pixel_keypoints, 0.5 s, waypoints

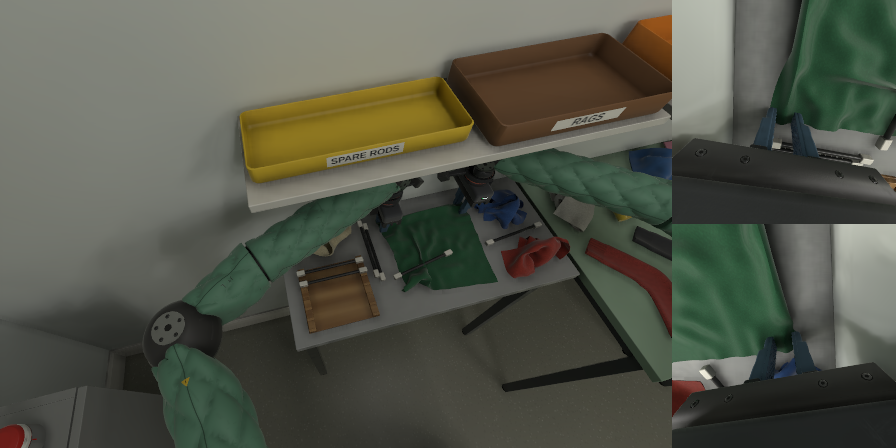R 350 -53 886, 2 52 85, -24 -82 51, 23. L 125 -1 861, 2 52 85, 24 83 -51, 22. Base. Camera 748, -3 -52 -85

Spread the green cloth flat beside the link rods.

R638430503627483500618461505 L549460503547509500541487505 B500500500
